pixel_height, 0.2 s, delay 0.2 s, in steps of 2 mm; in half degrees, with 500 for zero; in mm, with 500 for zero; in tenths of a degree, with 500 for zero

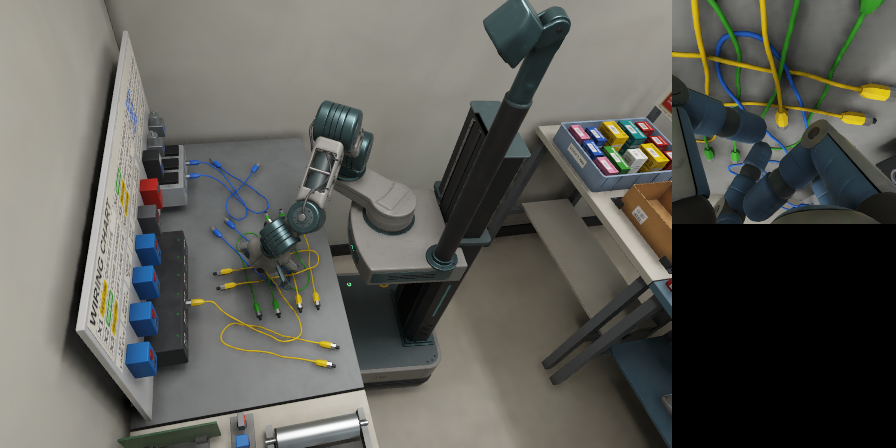R -103 1032 703, -22 91 36, -93 -30 20, 43, tips 0 -31 128, -24 0 98, 0 31 157, -31 0 157. Base. Camera 1916, 7 77 63, 100 -10 0

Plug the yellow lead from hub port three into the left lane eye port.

R261259439498499498501t500500500i500500500m500500500r500500500 B500500500
